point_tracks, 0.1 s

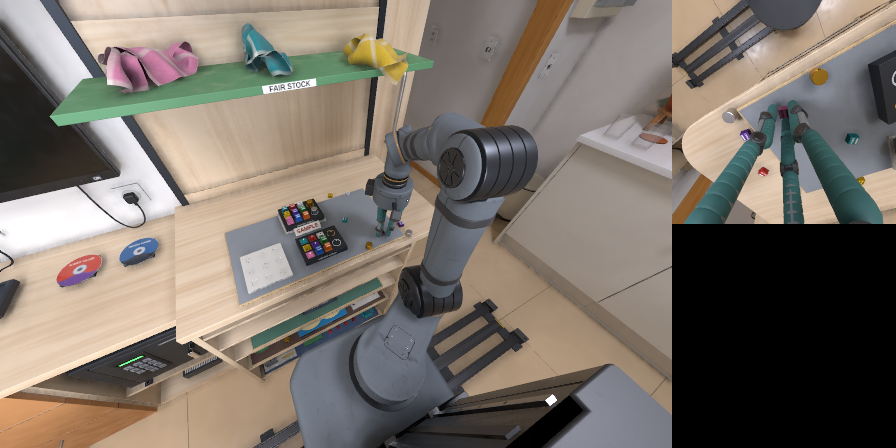R 152 23 728, 0 67 74, -77 47 -43, 20. Base. Head -24 48. Camera 581, 0 -67 -74
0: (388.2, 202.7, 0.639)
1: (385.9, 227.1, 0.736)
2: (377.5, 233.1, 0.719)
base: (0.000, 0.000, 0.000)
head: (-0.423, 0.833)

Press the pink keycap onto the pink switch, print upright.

0: (388.1, 203.0, 0.640)
1: (385.1, 227.8, 0.736)
2: (378.2, 232.8, 0.721)
